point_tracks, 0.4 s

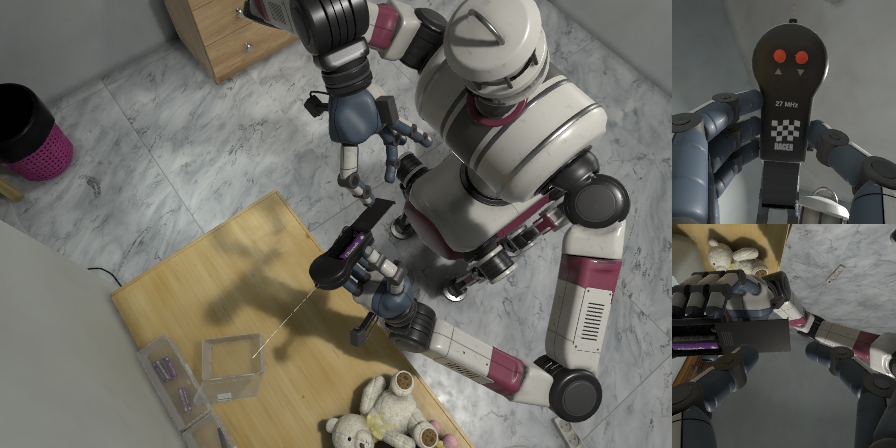R 62 -58 640, 30 77 56, 60 -61 52, 38, tips 0 -30 145, 23 102 129, 0 25 145, -23 102 129. L 27 39 631, -46 -61 -65, 73 16 -66, 32, tips 0 26 145, 23 -24 147, 0 -24 147, -23 -24 147. Camera 973, 0 -39 -92
0: (355.2, 105.2, 0.573)
1: (366.6, 193.9, 0.625)
2: (388.8, 171.3, 0.655)
3: (0.000, -0.030, 0.145)
4: (0.023, 0.102, 0.129)
5: (0.000, 0.025, 0.145)
6: (-0.023, 0.102, 0.129)
10: (386.4, 293.1, 0.710)
11: (368.4, 254.3, 0.614)
12: (340.2, 246.7, 0.649)
13: (0.000, 0.026, 0.145)
14: (0.023, -0.024, 0.147)
15: (0.000, -0.024, 0.147)
16: (-0.023, -0.024, 0.147)

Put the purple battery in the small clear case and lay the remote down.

0: (328.8, 132.6, 0.540)
1: (345.0, 222.2, 0.595)
2: (368.2, 197.1, 0.623)
3: (0.000, -0.028, 0.145)
4: (0.023, 0.103, 0.129)
5: (0.000, 0.026, 0.147)
6: (-0.023, 0.103, 0.129)
10: (386.6, 293.3, 0.709)
11: (364.2, 253.2, 0.619)
12: (344.0, 247.9, 0.644)
13: (0.000, -0.006, 0.130)
14: (0.023, -0.006, 0.141)
15: (0.000, -0.006, 0.141)
16: (-0.023, -0.005, 0.141)
